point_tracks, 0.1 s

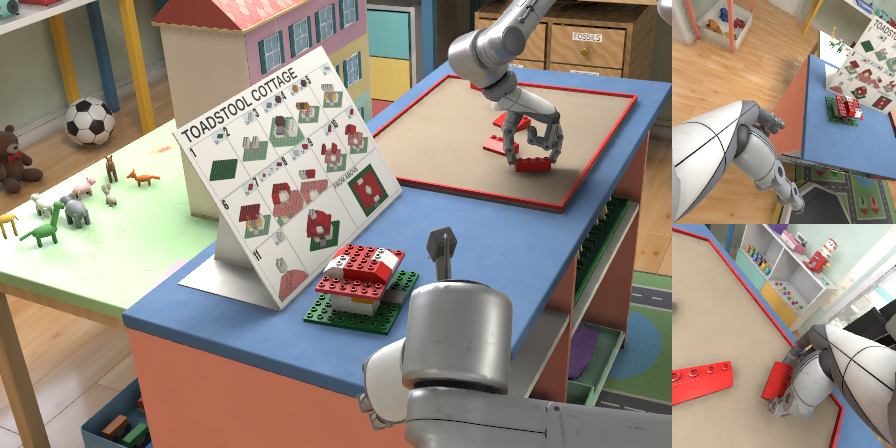R 366 -126 1610, 7 88 47, 99 -2 -11, 37, tips 13 14 134, 16 87 135, 7 47 73, -10 44 64. L 105 144 855, 53 16 84, 81 -40 -43, 104, tips 9 10 133, 25 -112 135, 6 -113 135, -11 -113 131. Base. Camera 716, -7 -88 -48
0: (534.5, 94.0, 1.553)
1: (516.1, 155.6, 1.613)
2: (547.4, 154.8, 1.607)
3: (0.013, 0.014, 0.134)
4: (0.016, 0.087, 0.135)
5: (0.007, 0.047, 0.073)
6: (-0.010, 0.044, 0.064)
10: (382.7, 367.2, 0.754)
11: (496.7, 348.1, 0.828)
12: (388.6, 389.1, 0.882)
13: (0.009, 0.010, 0.133)
14: (0.025, -0.112, 0.135)
15: (0.006, -0.113, 0.135)
16: (-0.011, -0.113, 0.131)
base: (0.000, 0.000, 0.000)

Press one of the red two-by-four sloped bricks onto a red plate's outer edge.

0: (533.2, 78.6, 1.533)
1: (518.7, 141.5, 1.592)
2: (542.4, 140.8, 1.588)
3: (0.014, 0.046, 0.128)
4: (0.019, 0.056, 0.128)
5: (0.007, 0.047, 0.070)
6: (-0.010, 0.045, 0.061)
10: (383.0, 367.3, 0.754)
11: (497.0, 348.1, 0.828)
12: (388.9, 389.1, 0.881)
